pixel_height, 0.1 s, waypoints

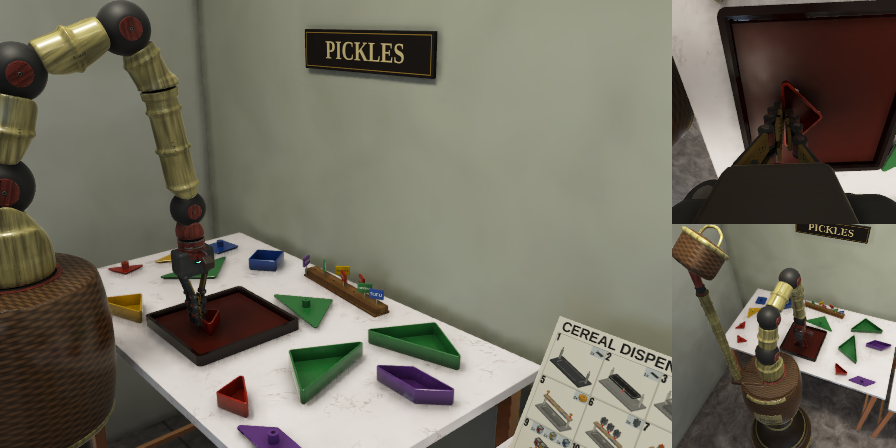R -346 706 1451, 1 100 0, 76 -1 64, 3. Base. Camera 757, 0 31 95, 100 1 0

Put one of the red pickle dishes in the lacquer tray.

R198316048500501500510 B501500500
